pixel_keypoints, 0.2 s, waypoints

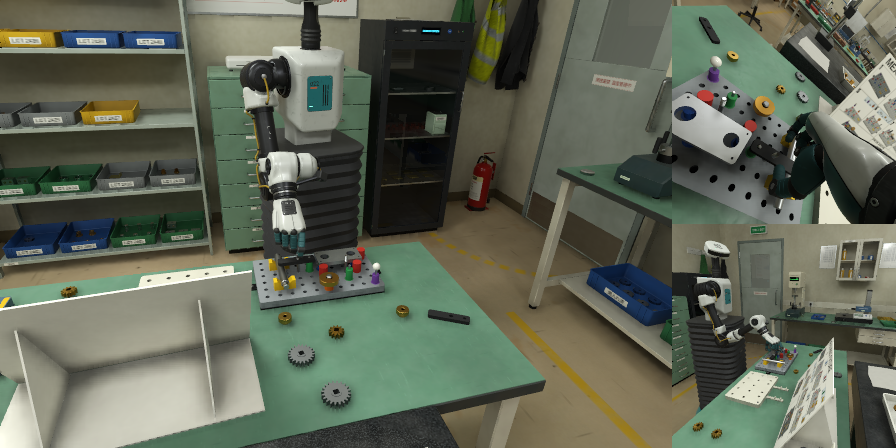R -101 73 1063, -2 89 45, 27 44 -86, 24, tips 17 20 108, 18 73 108, 6 44 67, -10 41 59, -22 41 53. Base. Camera 624, 3 -89 -45

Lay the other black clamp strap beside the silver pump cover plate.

R459469494458527497461542491t500500499i500501500m500500506r500499505l500500503 B500500499
